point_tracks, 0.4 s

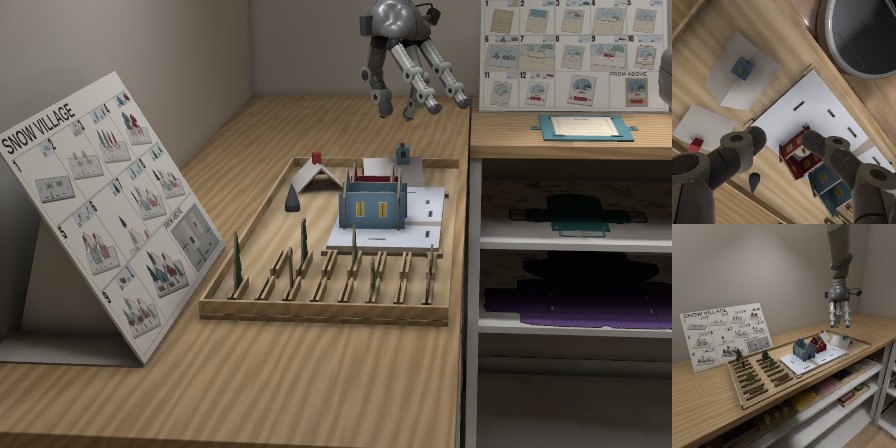R 101 -195 1805, 6 97 25, 61 16 -78, 34, tips 0 -30 176, 30 125 157, 0 28 178, -30 124 157. Base. Camera 531, -2 -95 -31
0: (392.8, 31.1, 1.775)
1: (385.6, 103.3, 1.826)
2: (406.9, 105.9, 1.784)
3: (0.000, -0.030, 0.176)
4: (0.030, 0.125, 0.157)
5: (0.000, 0.028, 0.178)
6: (-0.030, 0.124, 0.157)
base: (0.000, 0.000, 0.000)

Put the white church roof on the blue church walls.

0: (397.4, 31.7, 1.827)
1: (393.1, 101.3, 1.881)
2: (405.7, 105.1, 1.832)
